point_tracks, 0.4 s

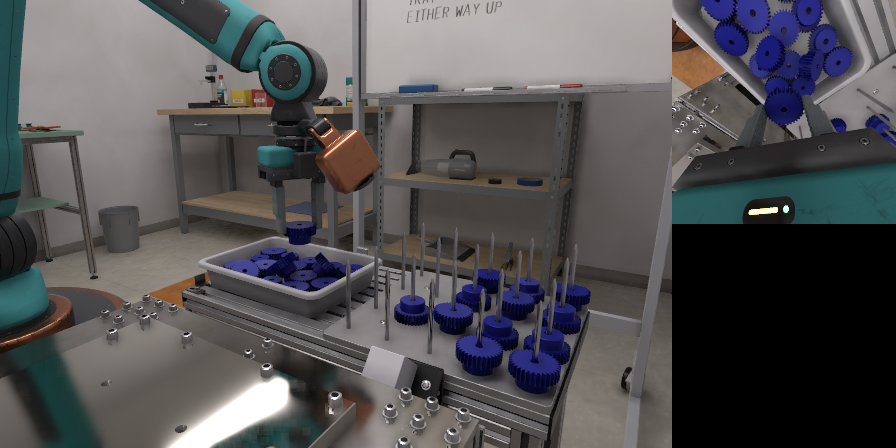R -58 -2 714, 1 97 25, 89 -13 44, 50. Camera 300, -1 -97 -25
0: (295.7, 145.0, 0.684)
1: (277.3, 224.8, 0.699)
2: (318.5, 219.2, 0.730)

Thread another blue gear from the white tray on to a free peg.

0: (300.3, 138.8, 0.674)
1: (284.1, 219.7, 0.689)
2: (320.4, 214.7, 0.718)
